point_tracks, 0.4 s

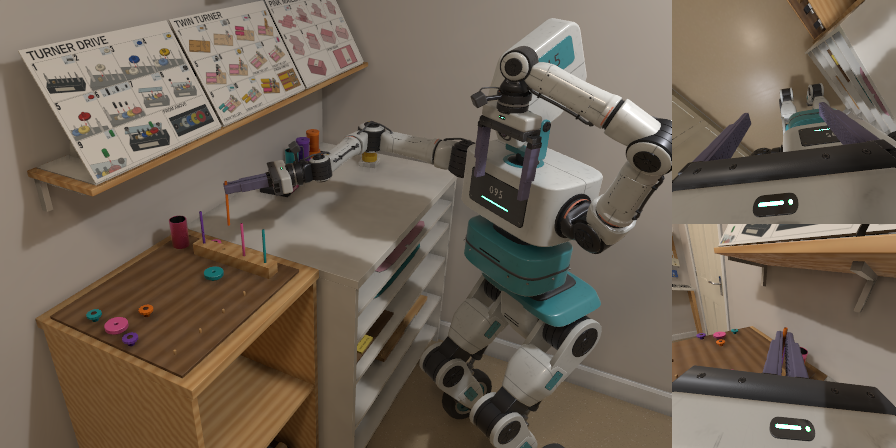R -292 -98 1562, -96 22 -16, -24 -47 85, 6. L 363 -92 1267, 0 88 48, -47 -43 77, 128. Base. Camera 876, 0 -88 -48
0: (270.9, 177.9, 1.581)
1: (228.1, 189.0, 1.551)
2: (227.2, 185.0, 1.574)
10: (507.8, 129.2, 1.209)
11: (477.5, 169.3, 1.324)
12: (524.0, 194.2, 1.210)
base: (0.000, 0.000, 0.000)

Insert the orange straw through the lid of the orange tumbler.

0: (285.3, 161.1, 1.645)
1: (243.2, 167.1, 1.627)
2: (243.3, 164.3, 1.645)
10: (507.7, 129.2, 1.210)
11: (477.4, 169.3, 1.324)
12: (524.0, 194.1, 1.210)
